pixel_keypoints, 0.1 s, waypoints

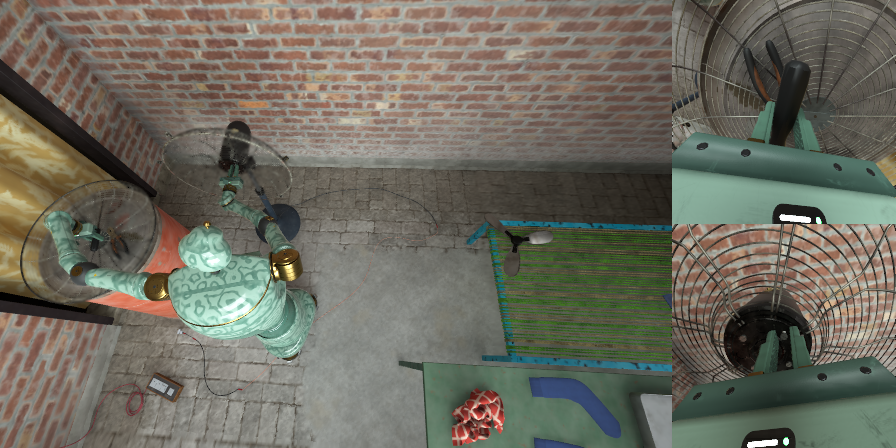R -544 -304 1580, 5 -93 37, 99 -1 -15, 18. L -1148 72 1416, 4 41 91, -99 16 -2, 26. Base. Camera 2359, -4 -40 -91

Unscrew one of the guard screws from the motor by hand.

R394444501395412493402416508 L241506500260521500264520500 B500500500
